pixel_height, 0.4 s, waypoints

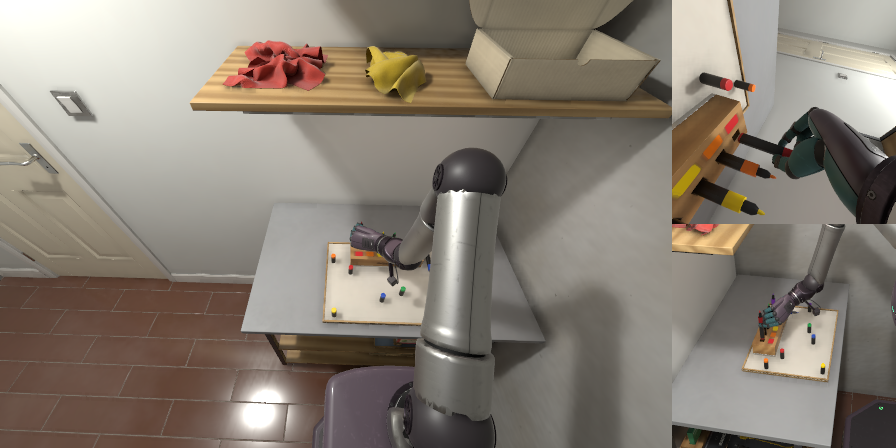R 85 723 583, 1 50 87, -100 0 1, 5, tips 16 31 125, 16 58 125, 7 44 66, -10 42 59, -22 40 54. Base. Camera 867, 0 76 65, 100 0 0

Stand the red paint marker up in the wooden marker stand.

R359233140503503500495t500505499i500494498m500500500r500500499l500500500 B500500500
